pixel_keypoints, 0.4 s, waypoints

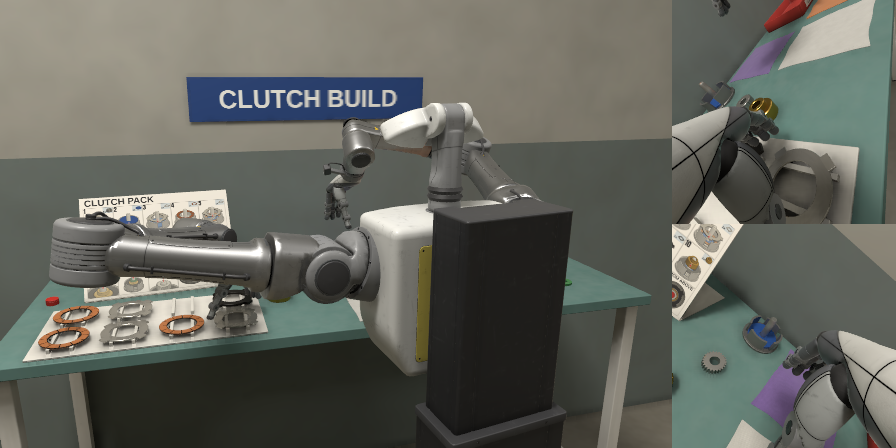R 4 -12 1463, 1 97 25, -37 -23 90, 104, tips 9 -10 133, 25 112 135, 7 113 135, -11 113 131. L -246 204 1276, 0 97 24, -51 20 -84, 104, tips 7 26 126, 25 -128 125, 7 -129 125, -12 -129 121. Base. Camera 564, 0 -97 -25

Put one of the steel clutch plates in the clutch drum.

R500430499509500500493486500 L398557501383639501416614501t500499500i500501501 B500500500
